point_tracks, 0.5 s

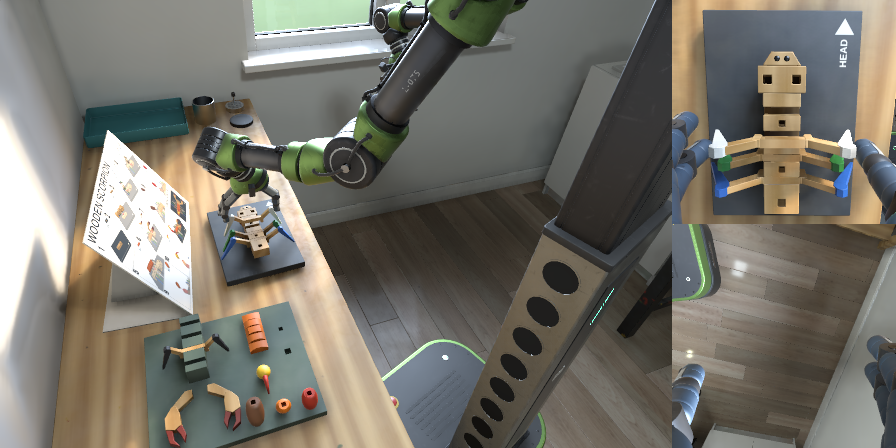R 198 -404 1451, -3 75 66, -63 -52 57, 126, tips 0 -75 146, 12 74 147, -12 74 147. L -216 -34 1158, -11 60 79, 96 -15 25, 118, tips 0 65 145, 12 -75 146, -12 -65 146. Base. Camera 851, 3 -75 -66
0: (401.4, 59.5, 1.372)
1: (413.4, 105.2, 1.409)
2: (380.9, 88.6, 1.492)
3: (0.000, -0.075, 0.146)
4: (0.012, 0.074, 0.147)
5: (-0.012, 0.074, 0.147)
10: (248.3, 177.5, 1.064)
11: (276.9, 205.7, 1.176)
12: (222.9, 213.6, 1.141)
13: (0.000, 0.065, 0.145)
14: (0.012, -0.075, 0.146)
15: (-0.012, -0.065, 0.146)
base: (0.000, 0.000, 0.000)

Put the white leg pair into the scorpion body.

0: (401.5, 59.5, 1.372)
1: (413.5, 105.2, 1.409)
2: (381.0, 88.6, 1.492)
10: (247.5, 180.6, 1.069)
11: (273.7, 208.5, 1.179)
12: (225.7, 216.0, 1.149)
13: (0.000, 0.061, 0.146)
15: (-0.012, -0.058, 0.147)
